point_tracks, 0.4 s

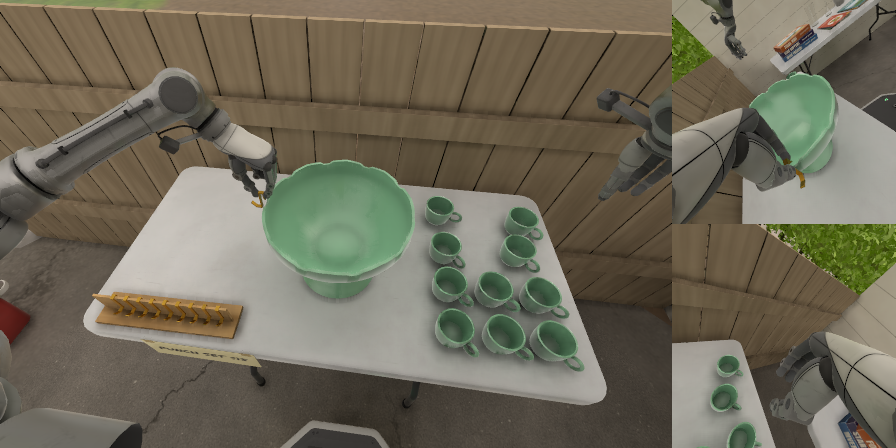R 493 -66 543, -1 62 78, 84 -41 34, 34, tips 14 25 134, 25 76 136, 6 76 136, -11 77 131. L -161 -69 658, 0 64 77, -99 -10 9, 1, tips 16 -38 134, 18 -61 135, 7 -48 68, -11 -46 60. Base. Head 7 50. Camera 725, 0 -64 -77
0: (672.2, 126.9, 0.449)
1: (604.6, 191.4, 0.533)
2: (621.0, 180.0, 0.552)
3: (0.014, 0.025, 0.134)
4: (0.025, 0.076, 0.136)
5: (0.006, 0.076, 0.136)
6: (-0.011, 0.077, 0.131)
10: (247.8, 144.4, 0.566)
11: (255.6, 190.6, 0.659)
12: (264.9, 191.5, 0.657)
13: (0.016, -0.038, 0.134)
14: (0.018, -0.061, 0.135)
15: (0.007, -0.048, 0.068)
16: (-0.011, -0.046, 0.060)
base: (0.000, 0.000, 0.000)
head: (0.119, 0.878)

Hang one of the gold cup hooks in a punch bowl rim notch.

0: (672.3, 126.9, 0.448)
1: (604.6, 191.4, 0.533)
2: (621.1, 180.0, 0.552)
3: (0.015, 0.025, 0.134)
4: (0.025, 0.076, 0.135)
10: (252.2, 151.7, 0.575)
11: (259.3, 196.0, 0.669)
12: (268.3, 196.7, 0.668)
13: (0.018, -0.050, 0.131)
14: (0.019, -0.051, 0.132)
